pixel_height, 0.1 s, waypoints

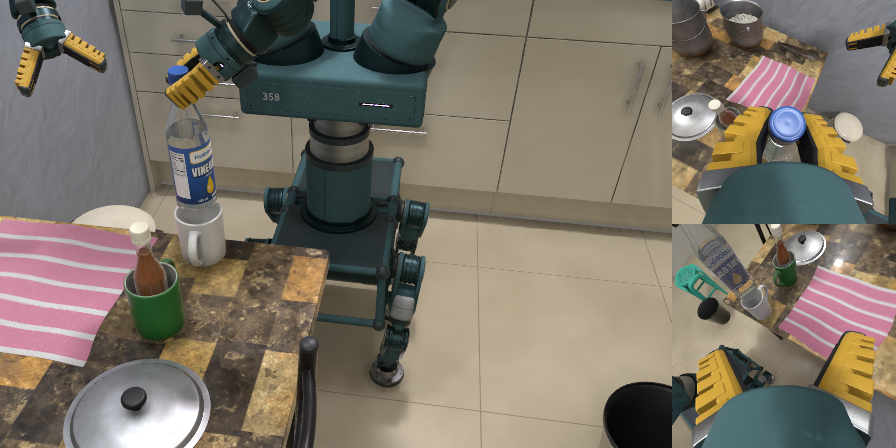R -444 510 1028, 43 68 -60, -86 11 -50, 87. L -227 454 897, -80 59 -15, -18 0 98, 25. Camera 780, 1 62 79, 100 -1 0

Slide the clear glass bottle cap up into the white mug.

R066080270 L177090318500501500476
